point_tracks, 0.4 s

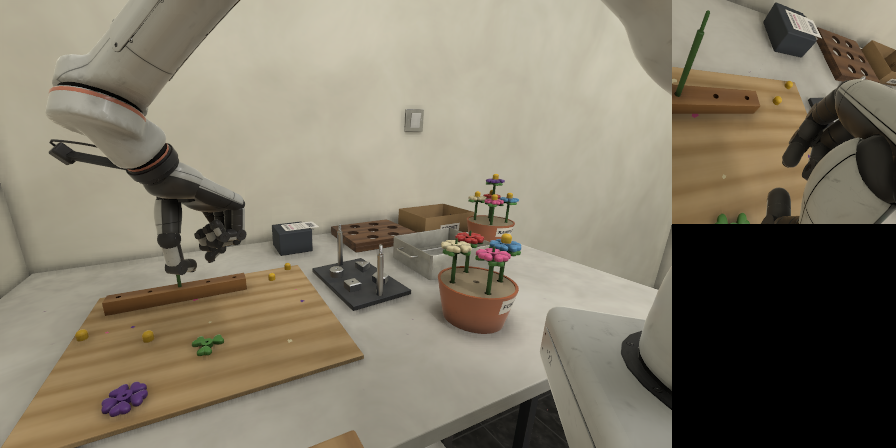R -234 77 544, 3 97 26, 33 -25 91, 13, tips 25 42 155, 25 92 157, 8 62 105, -14 57 93, -30 56 84. Base. Camera 365, -1 -96 -27
0: (192.1, 199.5, 0.513)
1: (195.3, 270.2, 0.529)
2: (208.8, 263.0, 0.559)
3: (0.025, 0.042, 0.155)
4: (0.025, 0.092, 0.157)
5: (0.008, 0.062, 0.105)
6: (-0.014, 0.057, 0.093)
7: (-0.030, 0.056, 0.084)
base: (0.000, 0.000, 0.000)

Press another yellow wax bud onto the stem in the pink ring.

0: (148.8, 235.1, 0.520)
1: (153.9, 303.6, 0.537)
2: (167.4, 294.3, 0.568)
4: (0.025, 0.091, 0.157)
7: (-0.029, 0.056, 0.085)
